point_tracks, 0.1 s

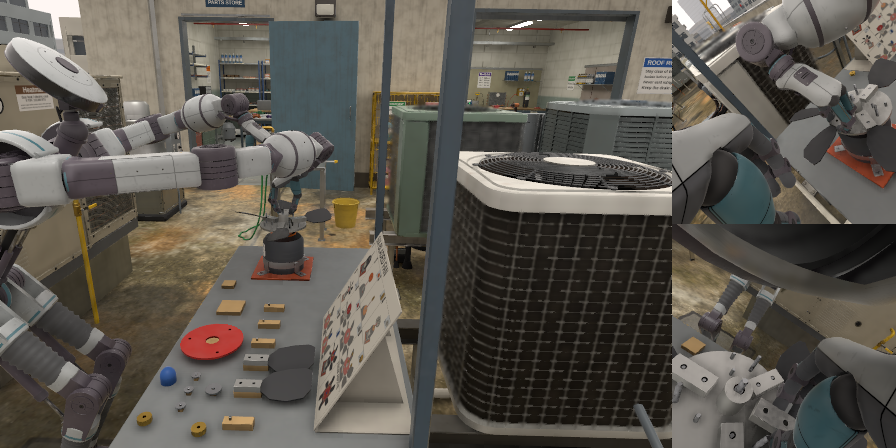R -179 -51 1553, -1 95 32, -100 -2 2, 18, tips 21 40 153, 33 79 154, 9 79 154. L -297 -237 1697, -1 95 31, -93 -12 34, 27, tips 21 -35 153, 34 -81 155, 9 -82 155. Base. Camera 637, 2 -95 -31
0: (284.4, 176.1, 1.515)
1: (290.4, 209.0, 1.552)
2: (279.9, 208.8, 1.553)
3: (0.021, 0.040, 0.153)
4: (0.033, 0.079, 0.154)
5: (0.009, 0.079, 0.154)
10: (258.2, 131.8, 1.659)
11: (254.4, 162.4, 1.705)
12: (264.7, 163.3, 1.689)
13: (0.021, -0.035, 0.153)
14: (0.034, -0.081, 0.155)
15: (0.009, -0.082, 0.155)
base: (0.000, 0.000, 0.000)

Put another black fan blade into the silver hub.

0: (284.3, 177.7, 1.516)
1: (288.4, 210.4, 1.554)
2: (281.9, 210.3, 1.555)
3: (0.024, 0.066, 0.143)
4: (0.032, 0.065, 0.150)
5: (0.008, 0.067, 0.149)
13: (0.022, -0.035, 0.153)
14: (0.033, -0.081, 0.155)
